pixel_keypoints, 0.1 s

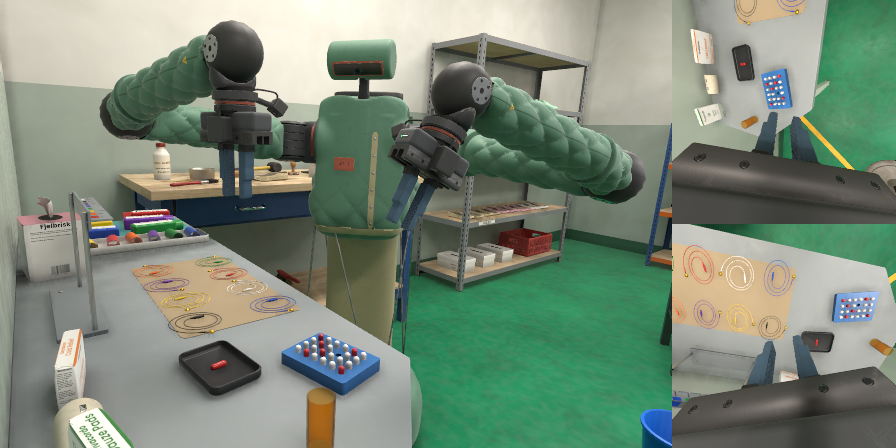R -160 -56 682, -3 98 22, 86 14 -49, 26. L 98 -8 626, -43 90 -2, 80 39 45, 19. Camera 322, 3 -98 -21

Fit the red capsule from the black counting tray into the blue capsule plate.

R397364436389481441410487434 L578403504549516491532497485
